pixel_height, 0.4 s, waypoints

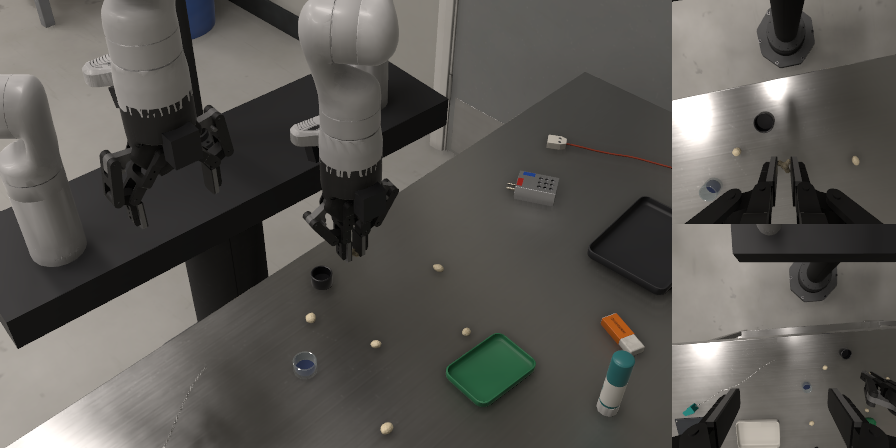R -193 619 710, 0 100 0, 79 0 62, 85. L 4 764 786, 0 100 0, 85 0 52, 14. Camera 855, -2 68 73, 100 2 0

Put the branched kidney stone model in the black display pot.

R175198236 L320243076500500500495
